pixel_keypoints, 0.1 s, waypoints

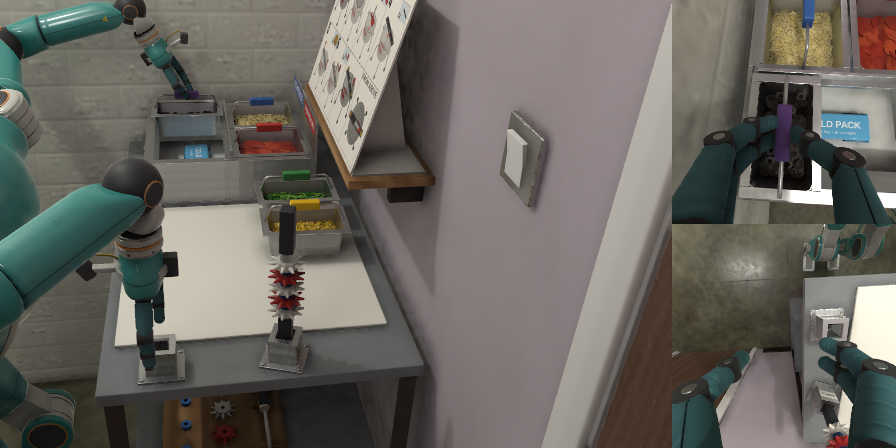R -259 155 967, -5 86 52, -19 -51 84, 77, tips 0 -47 146, 12 46 147, -12 46 147. L -379 -332 1746, 42 72 56, 20 53 -83, 10, tips 0 13 145, 12 -14 146, -12 -14 146. Base. Camera 1631, 5 -86 -51

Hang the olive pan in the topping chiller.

R306558500313699502314634498t500498500m500500500 L323248504350310506350306501t500479489i500517493m500518492 B500500500
